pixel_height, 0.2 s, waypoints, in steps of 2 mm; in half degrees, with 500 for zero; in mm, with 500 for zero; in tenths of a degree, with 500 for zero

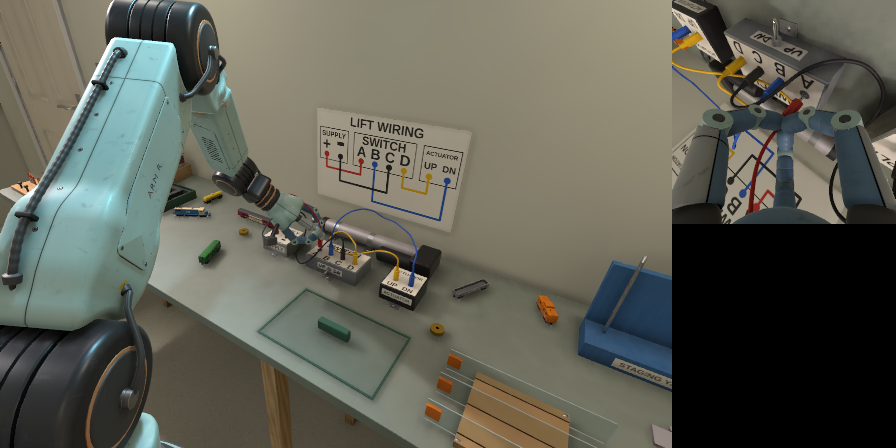R -29 452 738, 73 68 11, -43 32 84, 0, tips 0 -9 133, 5 3 130, -8 6 133. Base. Camera 1391, 1 49 87, 100 -2 0

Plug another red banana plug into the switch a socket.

R319236468500500500499t500510493i491494493m513491489 B500500500
